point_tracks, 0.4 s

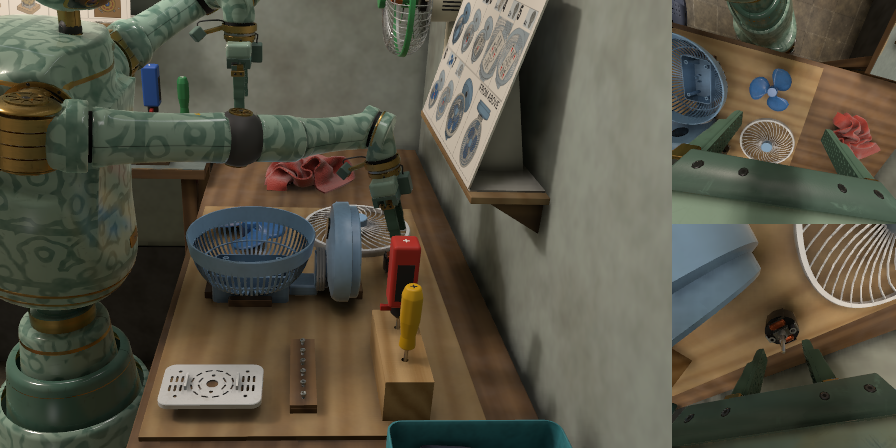R 122 12 1372, 24 90 36, 21 -40 89, 50. L -197 -262 1448, -3 90 43, -6 -43 90, 110. Base. Camera 700, 4 -90 -43
0: (384.0, 172.6, 1.330)
1: (394.5, 236.7, 1.341)
2: (399.1, 222.1, 1.403)
10: (238.8, 38.4, 1.396)
11: (242.1, 89.0, 1.507)
12: (238.2, 105.7, 1.390)
base: (0.000, 0.000, 0.000)

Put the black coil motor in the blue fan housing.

0: (383.8, 181.2, 1.336)
1: (394.4, 244.9, 1.348)
2: (399.0, 230.0, 1.410)
10: (238.8, 38.4, 1.396)
11: (242.1, 88.9, 1.506)
12: (238.2, 105.7, 1.389)
